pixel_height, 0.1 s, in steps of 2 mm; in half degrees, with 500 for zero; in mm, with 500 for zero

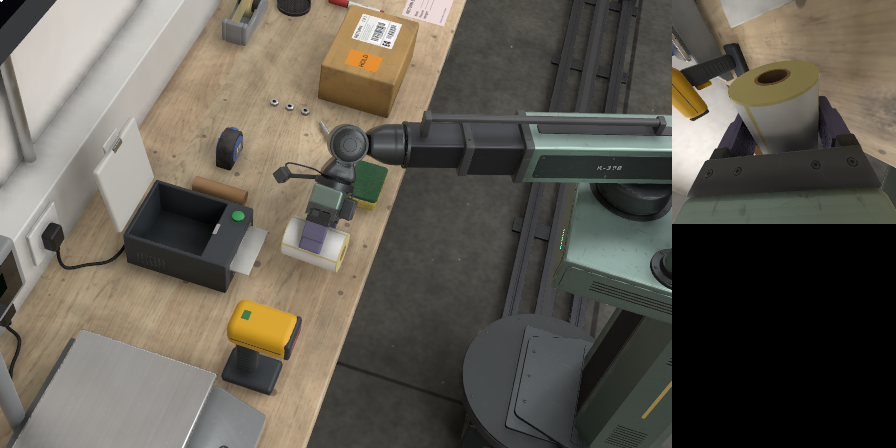R 82 1232 934, -24 70 -67, 24 71 66, 71. Camera 2213, 7 78 62, 100 -10 0

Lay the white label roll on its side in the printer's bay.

R315241491500500500492
